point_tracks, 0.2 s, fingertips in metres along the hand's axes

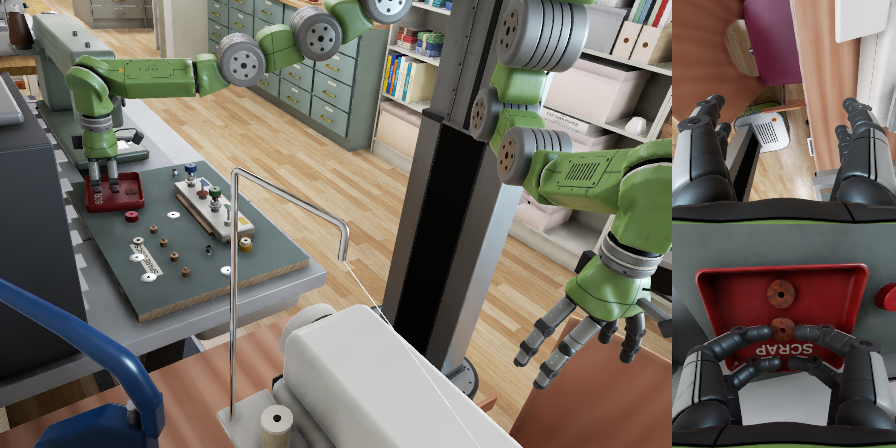R -529 -82 1141, -11 85 52, 38 52 -76, 21, tips 19 -20 132, 18 18 132, -18 11 129, -18 -11 129. L 312 172 643, -12 85 52, -92 11 -38, 126, tips 18 74 147, 18 -74 147, -18 -74 147, -18 74 147. Base. Camera 625, 12 -85 -52
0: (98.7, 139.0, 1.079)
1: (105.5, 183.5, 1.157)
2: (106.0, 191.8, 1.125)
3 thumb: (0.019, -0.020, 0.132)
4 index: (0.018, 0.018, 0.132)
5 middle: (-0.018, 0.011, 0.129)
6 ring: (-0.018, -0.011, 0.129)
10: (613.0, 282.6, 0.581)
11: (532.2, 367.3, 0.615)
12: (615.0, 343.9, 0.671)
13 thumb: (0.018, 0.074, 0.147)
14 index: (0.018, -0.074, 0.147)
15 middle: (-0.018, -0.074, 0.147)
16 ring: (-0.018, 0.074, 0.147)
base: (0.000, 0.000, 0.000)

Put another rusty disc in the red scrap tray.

0: (99.6, 144.2, 1.085)
1: (106.3, 189.6, 1.157)
2: (106.6, 195.0, 1.137)
3 thumb: (0.019, -0.015, 0.130)
4 index: (0.019, 0.011, 0.128)
10: (613.0, 282.8, 0.581)
11: (532.2, 367.5, 0.615)
12: (615.0, 344.0, 0.671)
